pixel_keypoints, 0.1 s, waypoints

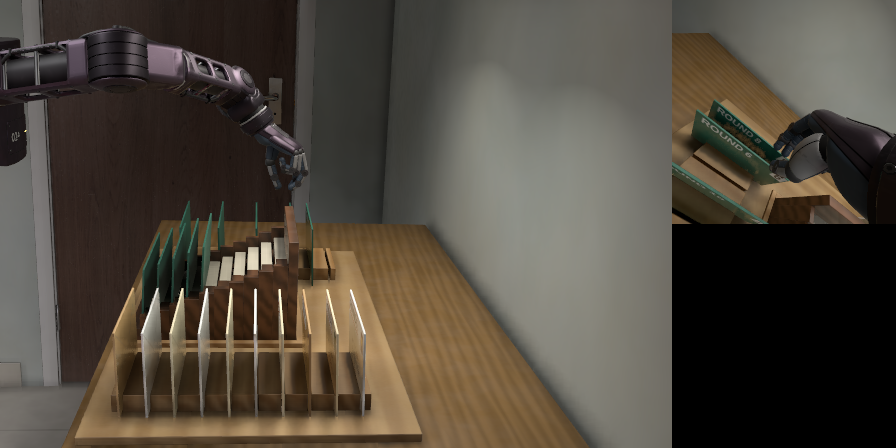R -96 -75 1520, -4 96 26, 100 2 9, 12, tips 13 27 105, 20 52 106, 5 52 105, -8 34 55, -18 33 49. Base. Camera 521, 4 -96 -26

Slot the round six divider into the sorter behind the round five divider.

R455355515446448515460448515t500500500i500501500m500500500r500500500l500500500 B500500500
